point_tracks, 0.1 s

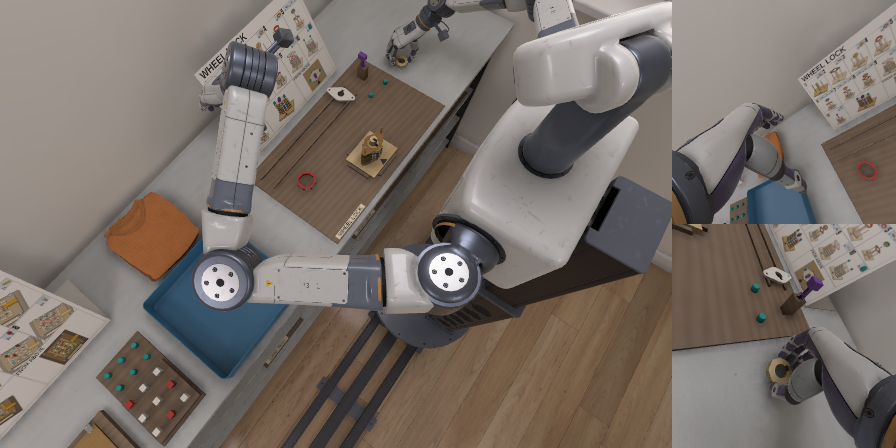R 228 -571 1277, 3 34 94, -99 16 -2, 39, tips 15 18 125, 21 72 125, 4 73 125, -13 67 122, -27 68 109. L -201 -235 768, 3 33 94, 81 54 -22, 96, tips 15 12 123, 21 -106 124, 4 -106 125, -13 -107 122, -28 -104 102. Base. Camera 1880, -3 -33 -94
0: (405.5, 30.7, 1.164)
1: (408.6, 58.1, 1.278)
2: (392.0, 60.6, 1.277)
3: (0.015, 0.018, 0.125)
4: (0.021, 0.072, 0.125)
5: (0.004, 0.073, 0.125)
6: (-0.013, 0.067, 0.122)
7: (-0.027, 0.068, 0.109)
10: (220.5, 68.9, 0.655)
11: (260.4, 124.2, 0.755)
12: (218.8, 97.8, 0.781)
13: (0.015, 0.012, 0.123)
14: (0.021, -0.106, 0.124)
15: (0.004, -0.106, 0.125)
16: (-0.013, -0.107, 0.122)
17: (-0.028, -0.104, 0.102)
base: (0.000, 0.000, 0.000)

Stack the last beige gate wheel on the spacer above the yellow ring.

0: (407.1, 20.3, 1.121)
1: (408.0, 49.7, 1.234)
2: (395.3, 52.1, 1.233)
3: (0.016, 0.025, 0.124)
4: (0.021, 0.067, 0.124)
5: (0.004, 0.071, 0.125)
10: (220.5, 69.0, 0.655)
11: (260.5, 124.2, 0.755)
12: (218.9, 97.9, 0.781)
